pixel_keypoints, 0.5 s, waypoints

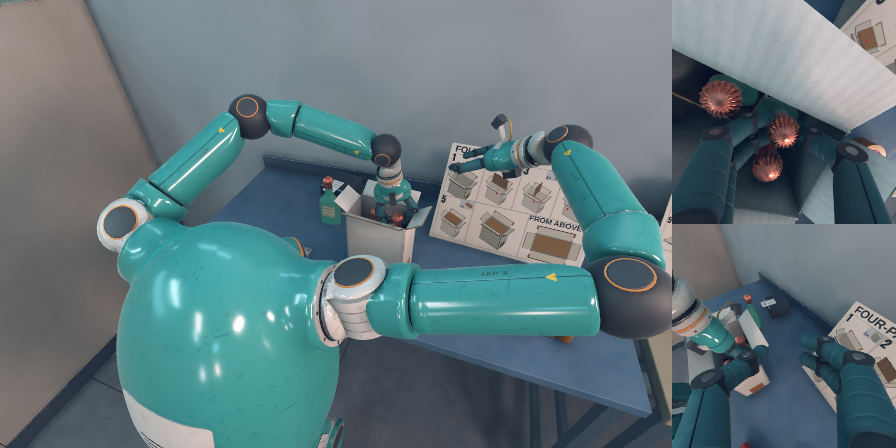R 295 -142 801, -43 -4 90, 84 -39 38, 33, tips 0 -25 145, 12 24 147, -12 24 147. L 165 -9 923, 25 65 72, 97 -13 -21, 16, tips 0 17 145, 12 -16 145, -12 -16 145. Base. Camera 1624, -5 -76 -64

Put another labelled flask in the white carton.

R670397500616414498634402502t500495500i500506500m500506500 L554446500565493501556495498t500490496i500507498m500506498 B500500500
